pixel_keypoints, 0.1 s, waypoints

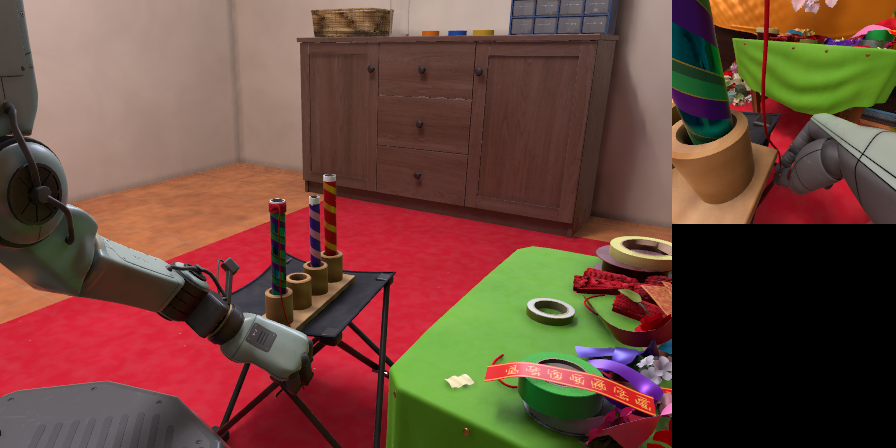R -63 256 937, 22 67 70, 90 13 -41, 0, tips 20 49 149, 23 63 151, 8 53 77, -13 51 68. Camera 765, 0 -95 -31

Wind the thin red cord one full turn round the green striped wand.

R435656480451712482461716482t501512496i502488496m500501499r500501499
